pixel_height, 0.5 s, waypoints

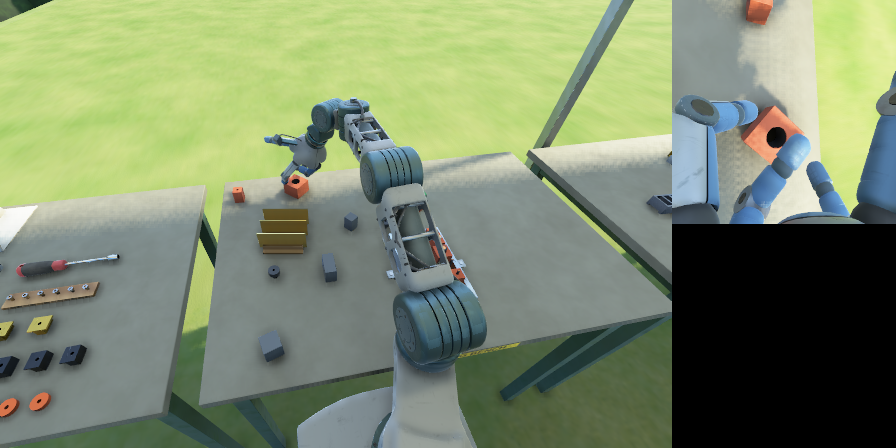R -127 568 785, -43 86 28, 55 0 84, 80, tips 0 -49 157, 129 0 134, 0 50 158, 19 0 134. Base. Camera 653, 0 72 70, 100 0 0

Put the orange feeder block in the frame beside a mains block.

R295173077501501501501i499500500m500500500r504500491 B500500500
